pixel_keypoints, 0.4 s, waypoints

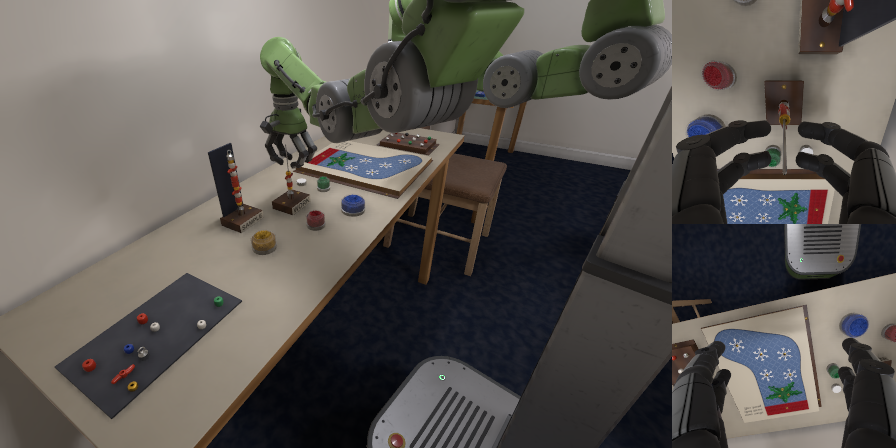R 173 -287 947, 2 83 55, -67 42 -61, 126, tips 18 -74 147, 18 74 147, -18 74 147, -18 -74 147. L -117 -157 923, 2 83 56, -84 -29 46, 26, tips 18 21 131, 18 -21 131, -18 -21 131, -18 21 131. Base. Camera 495, -2 -83 -55

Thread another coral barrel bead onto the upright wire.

R566270500 L446305433443377440459382433t500501500i500500500m500500500r500500500
